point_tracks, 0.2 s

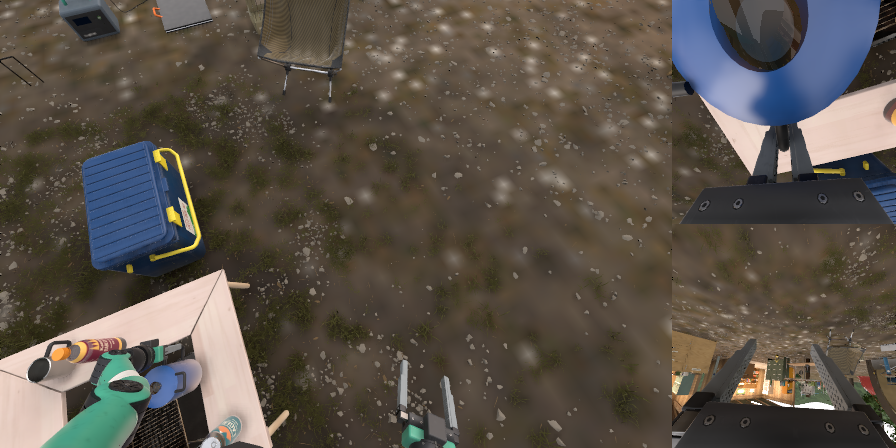R 192 329 546, 26 -42 87, -94 -32 12, 80. L -530 405 821, -2 28 96, -98 18 -7, 12. Base. Camera 1399, 0 -36 -93
0: (426.6, 438.7, 0.441)
1: (446.2, 383.6, 0.539)
2: (401.1, 365.3, 0.552)
10: (147.4, 355.1, 0.705)
11: (168.0, 347.9, 0.819)
12: (178.0, 345.8, 0.822)
base: (0.000, 0.000, 0.000)

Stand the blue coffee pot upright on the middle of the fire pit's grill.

0: (424.8, 439.0, 0.441)
1: (444.7, 383.9, 0.540)
2: (399.6, 365.6, 0.552)
10: (145.1, 355.0, 0.703)
11: (167.0, 348.1, 0.817)
12: (175.3, 346.4, 0.819)
base: (-0.017, 0.037, 0.065)
